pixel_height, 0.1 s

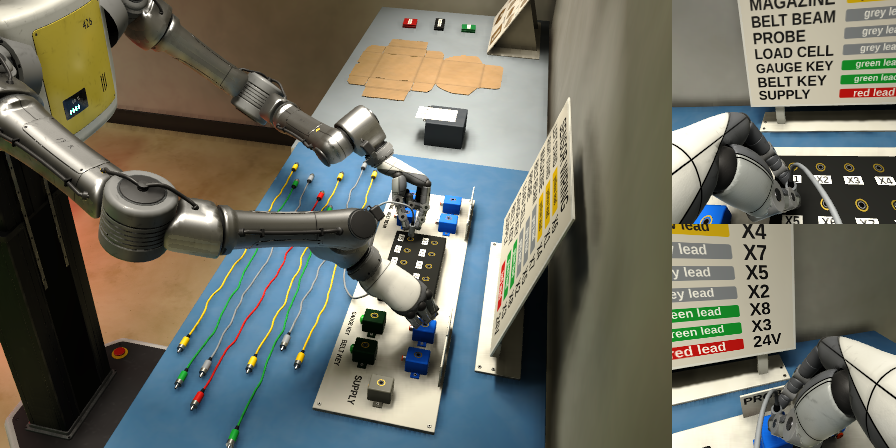R 165 850 950, 41 85 33, 65 -3 -76, 1, tips 17 38 134, 17 63 136, 7 48 72, -11 45 64. L 167 850 1230, 3 87 -49, -99 -2 -10, 1, tips 16 -38 136, 17 -63 136, 7 -48 72, -11 -46 63. Base. Camera 926, 0 57 82, 100 -1 0

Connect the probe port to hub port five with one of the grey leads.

R424312071500500500499t503506499i501494498m500500500r500500500 L411224072500500500499t502490497i501510497m500500500r500500500 B500500500
